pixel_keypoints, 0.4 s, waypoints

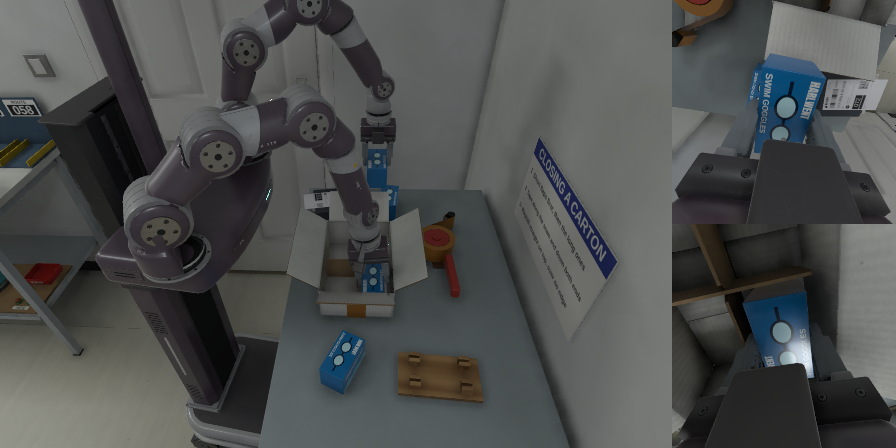R 96 137 1031, 18 75 64, 98 -9 -16, 57. L 119 -185 1162, 4 75 66, -100 -2 8, 57. Base. Camera 868, -4 -75 -66

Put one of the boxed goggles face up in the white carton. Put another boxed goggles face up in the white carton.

R537532505523581503550582510 L541347500528403499551404500 B501500500
